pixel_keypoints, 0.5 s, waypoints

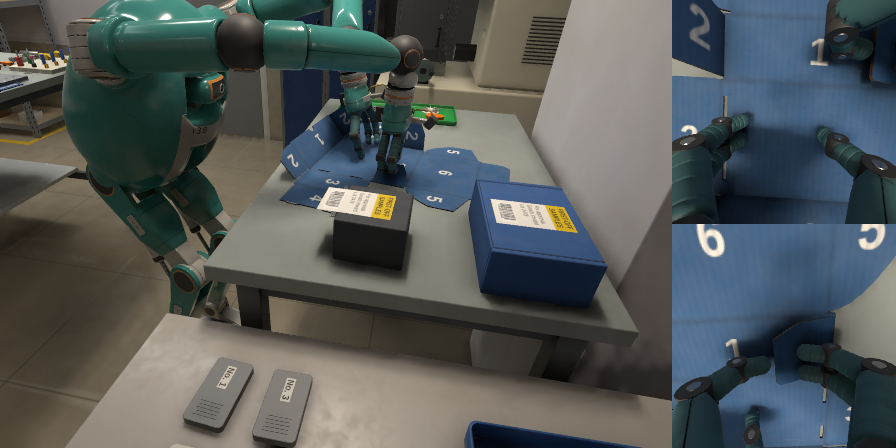R 123 -124 909, -3 85 53, -37 49 -79, 25, tips 0 -22 130, 12 21 131, -12 21 131. L 75 -191 1003, 22 86 47, -36 52 -78, 74, tips 0 44 145, 12 -45 146, -12 -48 145. Base. Camera 1246, 3 -84 -54

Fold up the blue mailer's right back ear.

R557317472553395472549404477t500500500i500499500m500500500 L520320510522404510535380514t500502501i500500500m500504501
